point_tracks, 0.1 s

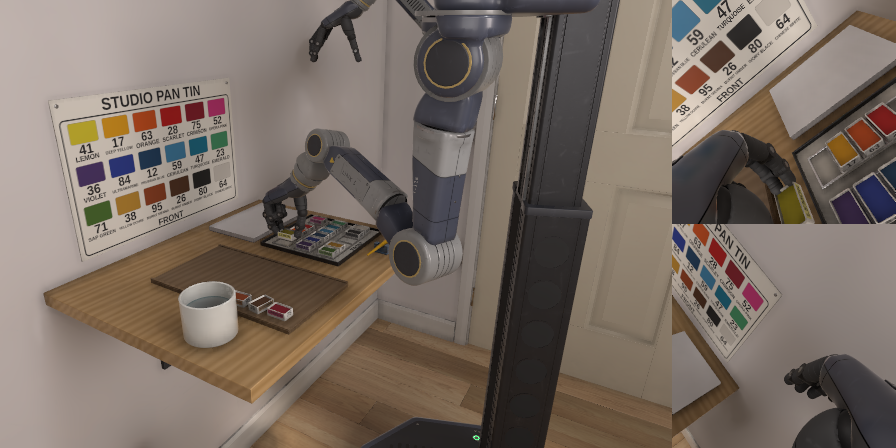R -1 -432 1304, 0 93 37, -98 -7 17, 96, tips 15 -12 123, 21 106 124, 4 106 125, -13 107 122, -28 104 102. L -108 13 1122, -1 93 38, 85 20 -48, 34, tips 15 -22 124, 23 -71 125, 6 -71 125, -10 -42 56, -22 -41 51. Base. Camera 495, 0 -93 -37
0: (334.6, 5.8, 1.259)
1: (356.9, 56.4, 1.294)
2: (312.9, 56.0, 1.313)
3: (0.015, -0.012, 0.123)
4: (0.021, 0.106, 0.124)
5: (0.004, 0.106, 0.125)
6: (-0.013, 0.107, 0.122)
7: (-0.028, 0.104, 0.102)
10: (285.2, 177.1, 1.077)
11: (296.7, 231.3, 1.109)
12: (277.1, 226.2, 1.135)
13: (0.015, -0.022, 0.124)
14: (0.023, -0.071, 0.125)
15: (0.006, -0.071, 0.125)
16: (-0.010, -0.042, 0.056)
17: (-0.022, -0.041, 0.051)
base: (0.000, 0.000, 0.000)

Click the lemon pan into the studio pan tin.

0: (334.6, 5.9, 1.259)
1: (356.9, 56.5, 1.294)
2: (312.9, 56.1, 1.314)
10: (282.4, 174.6, 1.112)
11: (291.0, 226.5, 1.148)
12: (277.1, 222.9, 1.167)
13: (0.018, -0.050, 0.115)
14: (0.022, -0.056, 0.122)
15: (0.006, -0.058, 0.121)
16: (-0.010, -0.042, 0.057)
17: (-0.021, -0.041, 0.051)
